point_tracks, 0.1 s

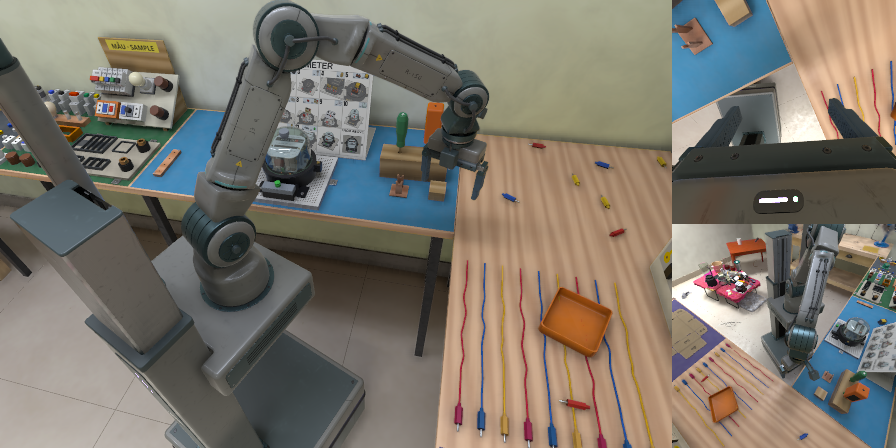R 258 -90 966, 6 69 72, 82 38 -43, 110. Base. Camera 824, -6 -69 -72
0: (456.6, 139.0, 0.880)
1: (422.8, 173.8, 0.994)
2: (476.5, 193.3, 0.938)
base: (0.000, 0.000, 0.000)

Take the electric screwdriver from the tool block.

0: (456.7, 139.1, 0.878)
1: (422.9, 173.9, 0.993)
2: (476.6, 193.5, 0.936)
base: (0.013, 0.000, 0.059)
